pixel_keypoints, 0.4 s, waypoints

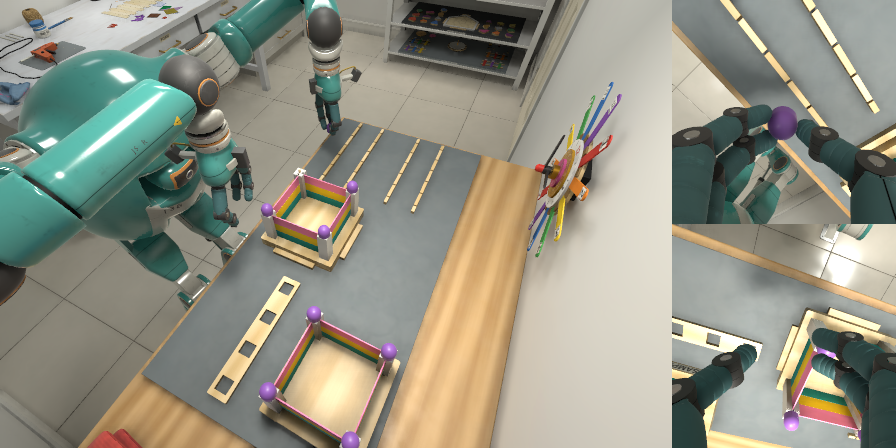R -179 -32 622, 3 62 79, 9 -79 61, 43, tips 0 -31 145, 12 30 147, -12 30 147. L -15 -250 871, 4 60 80, 37 73 -57, 15, tips 0 18 146, 12 -17 147, -12 -13 147. Camera 651, -3 -61 -79

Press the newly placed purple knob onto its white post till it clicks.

R357433470375528473387485475t500500500i500500500m500500500 L483290442488362454483356442t500497499i500504499m500501499
